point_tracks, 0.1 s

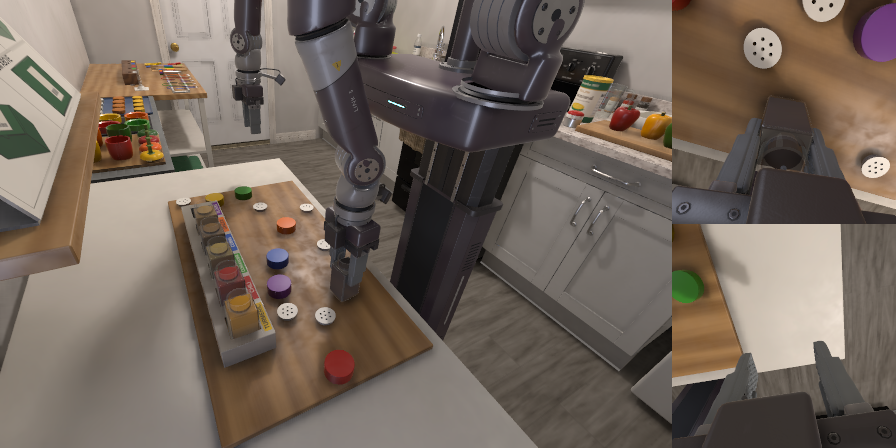R -250 -293 978, -8 82 57, -47 -53 70, 56. L 19 87 623, -7 82 56, -60 -49 63, 43. Base. Camera 495, 7 -82 -57
0: (248.3, 82.1, 0.909)
1: (255.1, 129.2, 0.951)
2: (247.6, 120.9, 1.004)
10: (351.6, 216.2, 0.555)
11: (335.0, 259.5, 0.643)
12: (355.9, 278.7, 0.603)
base: (0.000, 0.000, 0.000)

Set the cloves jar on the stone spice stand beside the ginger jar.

10: (350.8, 209.5, 0.549)
11: (335.6, 255.3, 0.634)
12: (353.8, 272.1, 0.599)
